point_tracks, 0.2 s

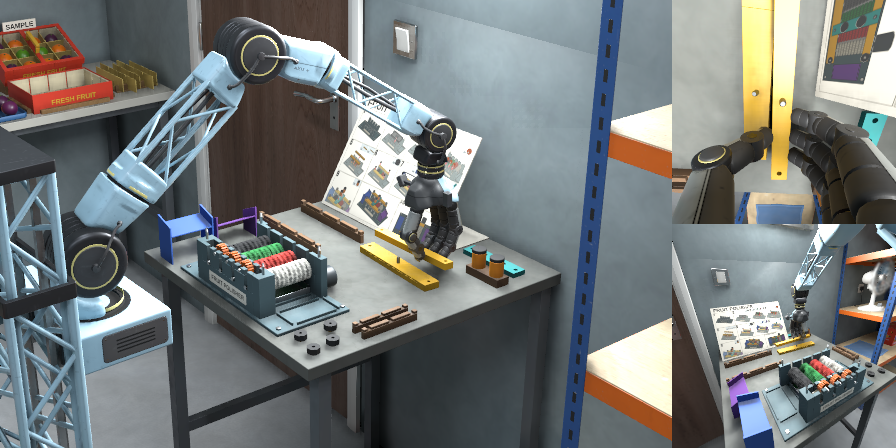R 207 55 2488, 1 92 39, 81 -24 54, 19, tips 0 -26 175, 30 16 178, 0 16 178, -30 16 178. Base. Camera 1104, 0 -92 -40
0: (429.1, 197.5, 2.441)
1: (421.1, 249.6, 2.477)
2: (434.2, 245.3, 2.498)
3: (0.000, -0.026, 0.175)
4: (0.030, 0.016, 0.178)
5: (0.000, 0.016, 0.178)
6: (-0.030, 0.016, 0.178)
base: (0.000, 0.000, 0.000)

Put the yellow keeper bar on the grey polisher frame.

0: (404.7, 189.0, 2.419)
1: (399.3, 240.8, 2.459)
2: (407.7, 238.2, 2.472)
3: (0.000, -0.008, 0.169)
4: (0.030, 0.007, 0.175)
5: (0.000, 0.006, 0.174)
6: (-0.030, 0.006, 0.175)
